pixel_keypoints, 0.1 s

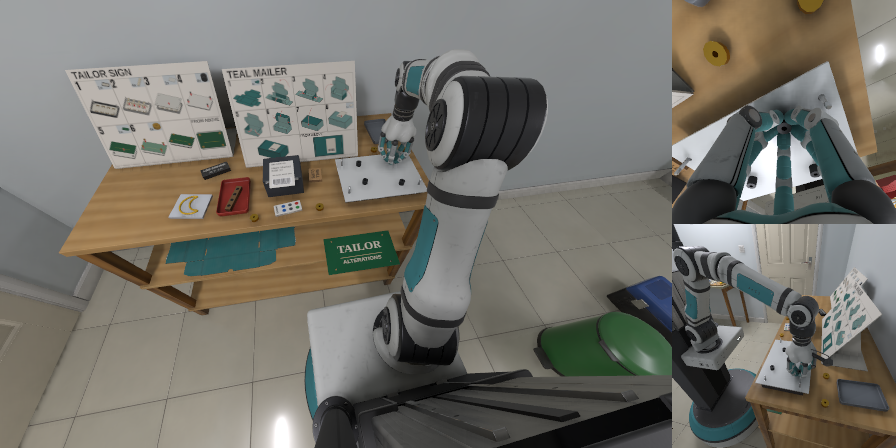R 196 -233 784, 0 57 82, 29 78 -55, 15, tips 0 -15 147, 14 -4 148, 9 13 148, -9 13 148, -14 -4 148. Base. Head -11 55. Camera 1363, 0 -57 -82

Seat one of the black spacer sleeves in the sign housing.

R564344481555391478557396489t500510495i487504492m491488491r509488492l513504492 B500500500
